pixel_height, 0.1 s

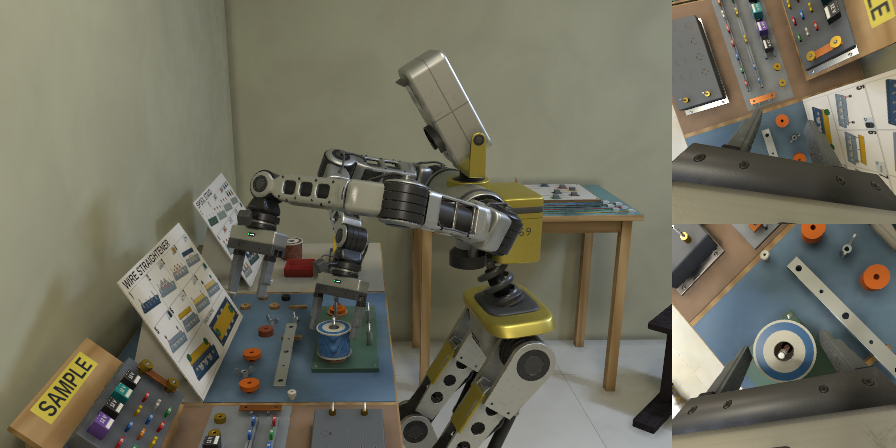R -21 650 1392, -22 91 -36, -85 0 53, 94. L -188 495 1255, -22 91 -36, -85 0 52, 59. Base. Camera 733, -1 28 96, 100 2 0

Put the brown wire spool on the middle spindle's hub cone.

R332316110 L246288239 B500500500
